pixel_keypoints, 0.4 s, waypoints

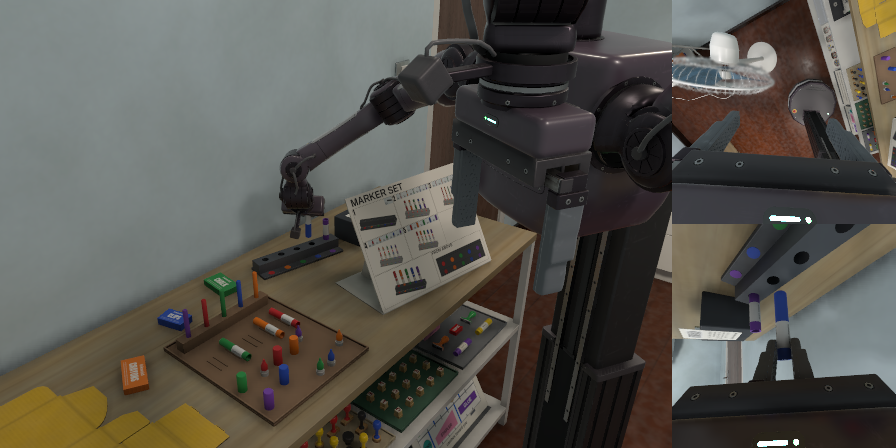R -80 -32 1657, 7 19 98, -99 -5 8, 17. L 139 15 486, 1 90 44, -34 -41 84, 110. Base. Camera 1647, -1 -90 -44

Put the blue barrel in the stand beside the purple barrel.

R469471505477485505470484504 L681313499 B500500500
